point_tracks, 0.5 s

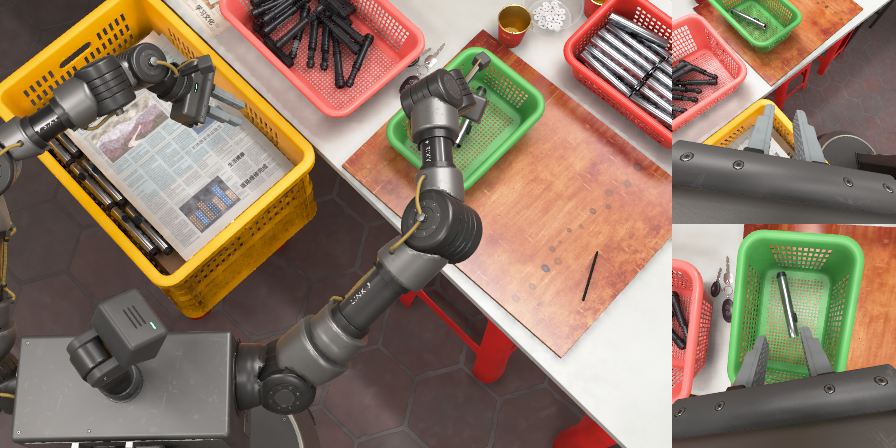R 243 -232 1859, 21 -4 98, 90 39 -18, 38. L -184 -204 1745, 72 30 63, -14 95 -28, 23. Camera 1867, -4 -34 -94
0: (453.9, 98.8, 1.742)
1: (445.9, 98.8, 1.865)
2: (473.3, 109.7, 1.854)
10: (180.9, 86.5, 1.669)
11: (232.4, 122.5, 1.739)
12: (236.5, 101.0, 1.752)

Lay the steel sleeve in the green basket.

done
